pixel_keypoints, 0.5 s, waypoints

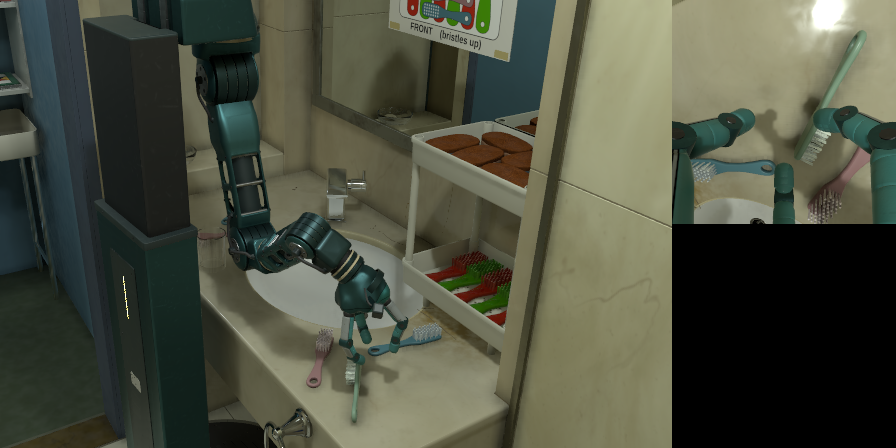R 68 223 1299, 20 90 38, -95 9 29, 57, tips 0 -36 152, 32 18 152, -32 19 152. Base. Camera 855, 3 -90 -43

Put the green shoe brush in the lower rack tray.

R507598494542676501498686493t500500500i501501500m500501500 B500500500
